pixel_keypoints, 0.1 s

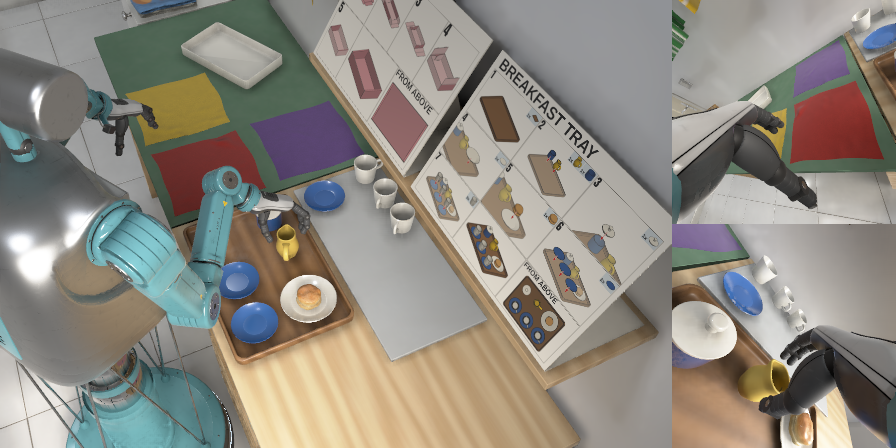R -121 19 1683, 19 78 60, 94 -32 12, 66, tips 15 6 124, 21 87 125, 4 87 125. L -491 -213 1726, 1 64 77, -57 64 -52, 96, tips 15 12 123, 21 -106 124, 4 -106 125. Base. Camera 1392, -1 -64 -77

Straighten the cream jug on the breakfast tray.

R437453502434520503465505502t500500500i500499500m500499500 B500500500
